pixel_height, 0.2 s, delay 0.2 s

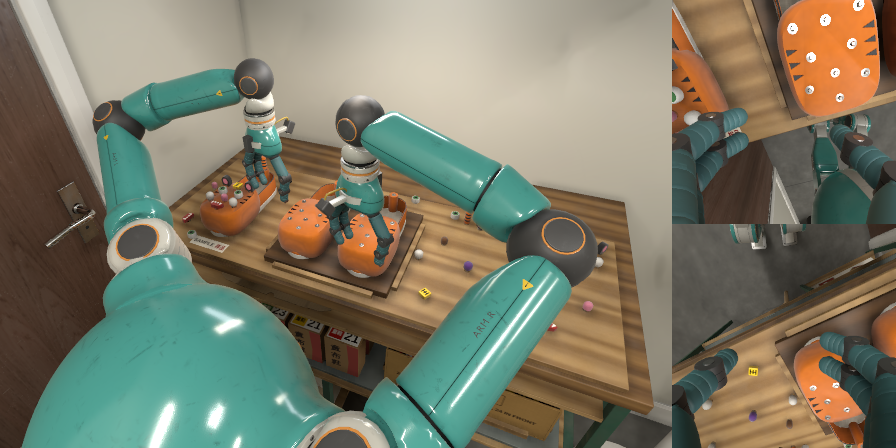R 27 490 556, 0 100 0, -68 0 74, 69, tips 0 -48 146, 12 38 147, -12 38 147. L -159 495 757, 0 100 0, 70 0 -71, 69, tips 0 48 146, 12 -38 147, -12 -38 147. Base. Camera 678, -2 62 78, 100 3 0

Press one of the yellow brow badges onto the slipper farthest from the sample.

R358243188500500500473t500516500i500487500m500487500 L269186183500500500472t500484500i500513500m500513500
